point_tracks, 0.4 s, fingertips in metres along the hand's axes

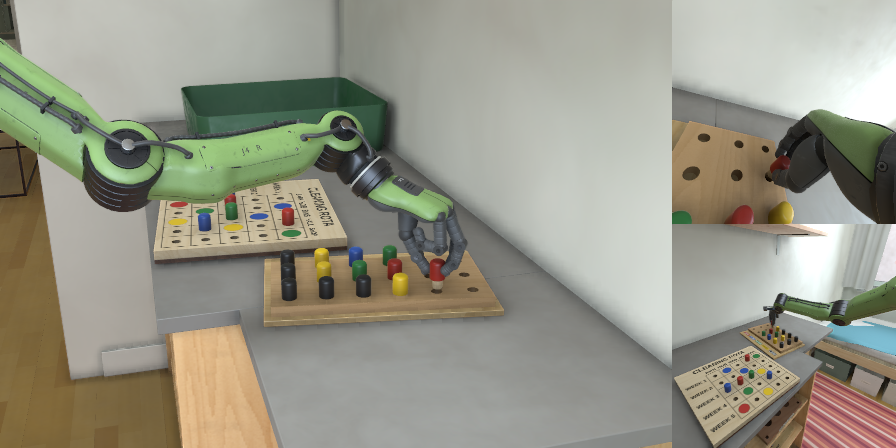R 140 56 1086, 22 94 26, 90 -9 -44, 15, tips 15 31 124, 24 61 125, 6 61 125, -10 40 61. Base. Camera 1299, -1 -94 -35
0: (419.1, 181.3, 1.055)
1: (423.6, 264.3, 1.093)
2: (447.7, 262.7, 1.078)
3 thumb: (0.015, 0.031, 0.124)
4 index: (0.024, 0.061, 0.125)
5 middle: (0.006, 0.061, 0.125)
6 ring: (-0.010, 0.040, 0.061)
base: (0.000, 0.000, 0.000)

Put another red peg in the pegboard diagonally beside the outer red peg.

0: (383.3, 148.8, 1.078)
1: (393.7, 230.7, 1.114)
2: (407.1, 229.5, 1.105)
3 thumb: (0.015, 0.037, 0.123)
4 index: (0.023, 0.060, 0.124)
5 middle: (0.006, 0.057, 0.123)
6 ring: (-0.010, 0.041, 0.057)
